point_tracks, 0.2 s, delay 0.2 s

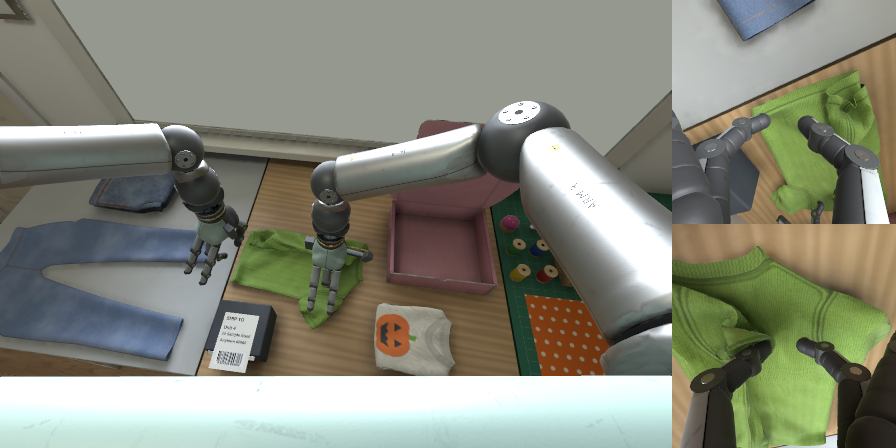R -15 124 769, -3 63 78, -21 76 -62, 24, tips 0 -22 145, 23 102 130, 0 20 146, -23 103 129. L -261 59 751, -3 56 82, 61 -65 47, 26, tips 0 23 145, 23 -103 129, 0 -21 147, -23 -99 133. Base. Head 0 57. Camera 749, 0 -54 -84
0: (329.5, 245.2, 0.675)
1: (330.8, 264.9, 0.782)
2: (327.0, 279.8, 0.755)
3: (0.000, -0.022, 0.145)
4: (0.023, 0.102, 0.130)
5: (0.000, 0.020, 0.146)
6: (-0.023, 0.103, 0.129)
10: (215.0, 219.1, 0.652)
11: (236.3, 240.7, 0.762)
12: (221.9, 253.5, 0.740)
13: (0.000, 0.023, 0.145)
14: (0.023, -0.103, 0.129)
15: (0.000, -0.021, 0.147)
16: (-0.023, -0.099, 0.133)
base: (0.000, 0.000, 0.000)
head: (-0.001, 0.999)

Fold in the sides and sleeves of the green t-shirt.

0: (327.6, 244.1, 0.645)
1: (329.6, 263.9, 0.754)
2: (325.2, 280.9, 0.724)
3: (0.000, -0.023, 0.145)
5: (0.000, 0.022, 0.147)
6: (-0.023, 0.102, 0.129)
10: (216.4, 228.8, 0.650)
11: (237.9, 249.0, 0.760)
12: (223.0, 261.6, 0.739)
14: (0.023, -0.102, 0.129)
15: (0.000, -0.022, 0.147)
16: (-0.023, -0.103, 0.129)
